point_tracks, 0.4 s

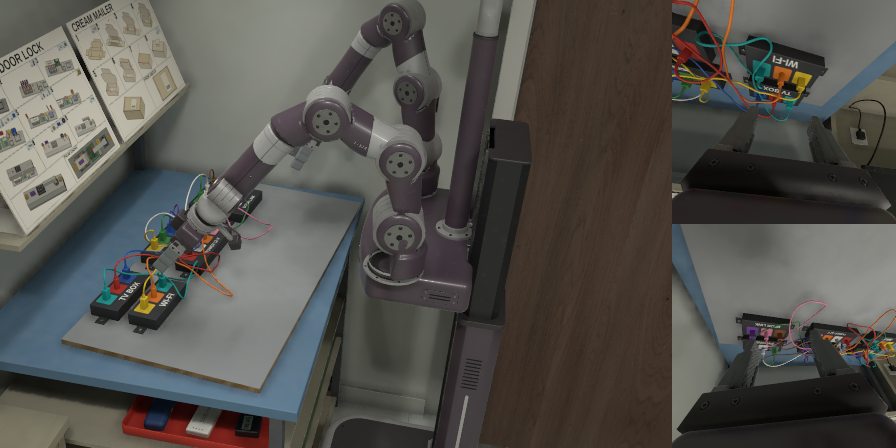R -110 -178 1992, -50 78 39, 14 51 -85, 70. L -366 69 1610, -65 58 49, -21 49 -85, 70. Base. Camera 1074, 6 -86 -51
0: (316.0, 120.3, 1.946)
1: (292.8, 150.0, 2.031)
2: (296.1, 164.6, 1.954)
10: (197.8, 222.5, 1.551)
11: (159.1, 265.6, 1.572)
12: (175.4, 244.0, 1.648)
base: (0.000, 0.000, 0.000)

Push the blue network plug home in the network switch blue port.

0: (311.4, 123.2, 1.939)
1: (289.3, 148.2, 2.034)
2: (282.8, 162.2, 1.957)
10: (235.5, 222.7, 1.517)
11: (197.7, 269.6, 1.534)
12: (209.7, 246.8, 1.611)
